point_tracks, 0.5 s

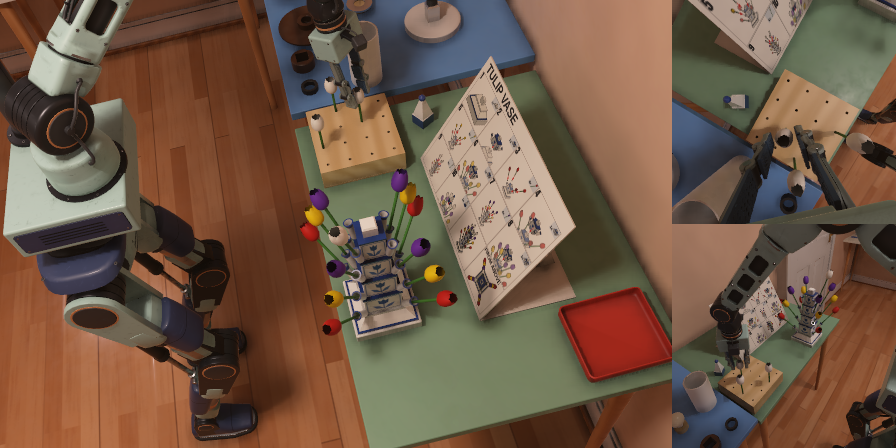R 44 -287 1549, 29 61 74, -55 74 -39, 38. Base. Camera 1212, -13 -56 -82
0: (339.5, 47.4, 1.460)
1: (362.3, 82.1, 1.560)
2: (348.0, 99.9, 1.537)
base: (0.000, 0.000, 0.000)

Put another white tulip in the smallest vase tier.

0: (339.3, 47.6, 1.460)
1: (360.2, 84.7, 1.557)
2: (349.9, 97.6, 1.540)
